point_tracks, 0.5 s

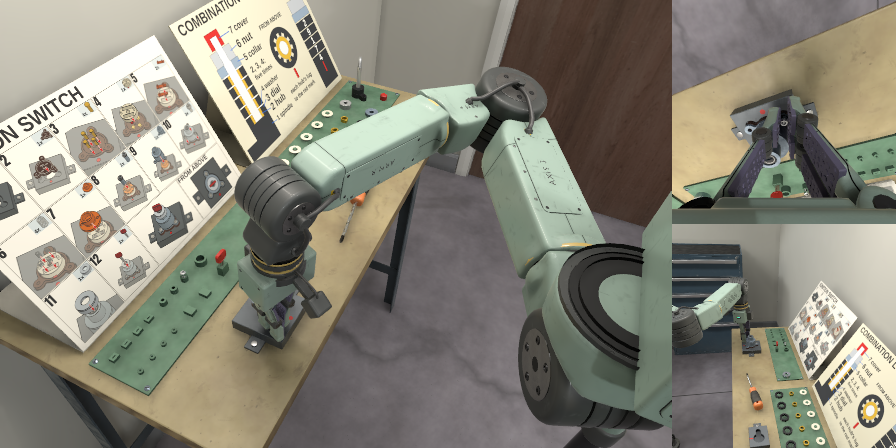R -83 136 700, -9 66 75, -72 48 -51, 8. Base. Camera 1457, 4 -71 -71
0: (276.4, 269.0, 0.610)
1: (283.5, 313.4, 0.707)
2: (268.4, 324.6, 0.693)
base: (0.000, 0.000, 0.000)

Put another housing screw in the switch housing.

0: (278.1, 268.8, 0.609)
1: (282.9, 314.8, 0.704)
2: (271.9, 322.9, 0.694)
